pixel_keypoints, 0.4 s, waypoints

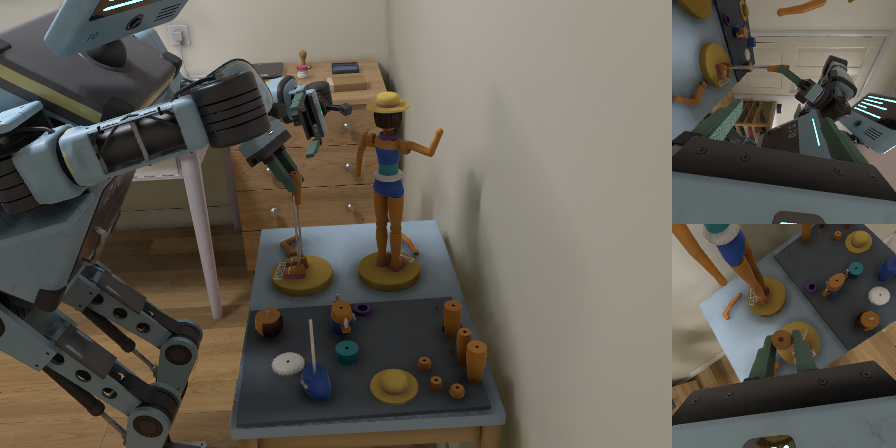R -85 -85 1216, 57 79 21, -36 47 -80, 24. L -77 -219 1416, -15 54 -82, -27 -83 -50, 110. Base. Camera 741, -5 -87 -49

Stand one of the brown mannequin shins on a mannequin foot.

R426409527464473524456486529 L476330500
